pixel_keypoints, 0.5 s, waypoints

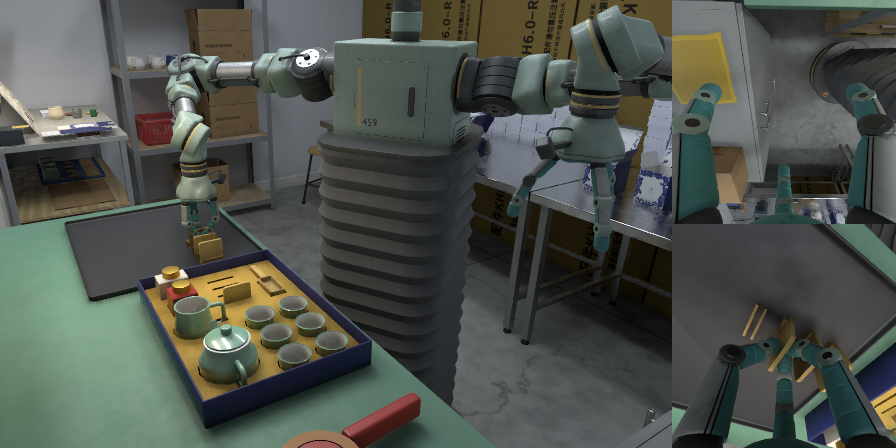R -331 21 1280, 0 93 38, 52 33 -79, 3, tips 0 -13 147, 5 5 146, -7 5 145. L 342 -8 755, 0 93 38, -88 -18 43, 142, tips 0 82 147, 71 -41 147, -71 -41 147. Base. Camera 1456, 0 -93 -38

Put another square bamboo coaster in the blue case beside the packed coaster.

R359425492362494490364498494t500514492i485489489m514490490 L749368500 B500500500
